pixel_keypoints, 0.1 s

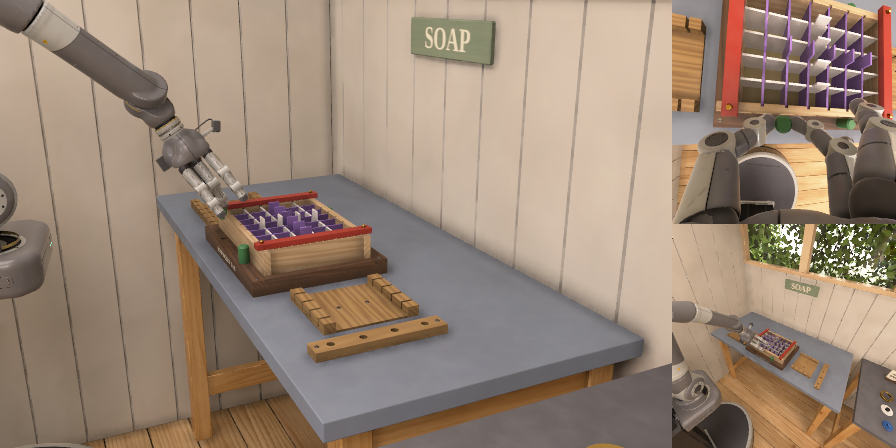R -264 -56 1610, 52 80 30, 39 9 -92, 17, tips 0 -23 175, 30 94 176, 0 17 177, -30 95 176. Base. Camera 575, -2 -95 -31

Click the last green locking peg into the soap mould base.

R352416511381480507384481516t500522491i500500501m500470485r500500500 B500500500
